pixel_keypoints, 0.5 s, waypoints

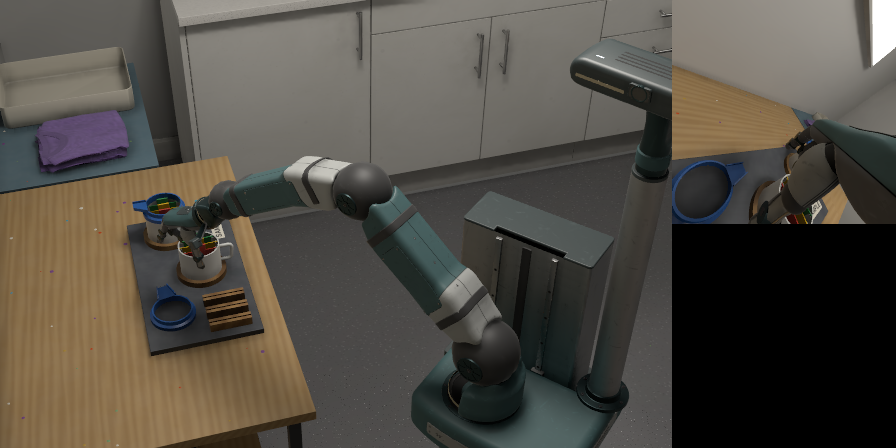R -327 55 2110, -10 71 69, -80 -48 37, 68, tips 15 -10 124, 16 103 125, 6 43 74. Base. Camera 1496, -2 -78 -62

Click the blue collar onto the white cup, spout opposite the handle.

R326552488357594506313587493t500500500i500501500m500500500 B500500500
